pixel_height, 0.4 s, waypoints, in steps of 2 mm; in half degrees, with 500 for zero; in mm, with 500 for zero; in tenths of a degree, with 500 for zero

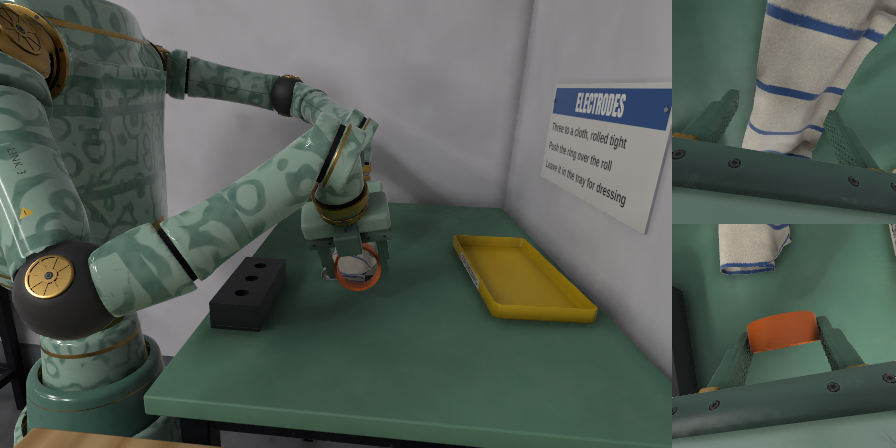R 38 250 599, 20 85 49, 98 -20 -7, 67. L 37 290 804, -1 99 -16, 99 -1 -11, 92. Base. Camera 1184, 1 30 95, 100 -3 0

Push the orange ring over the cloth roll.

R356264467500500500485 L350252437500500500460 B500500500
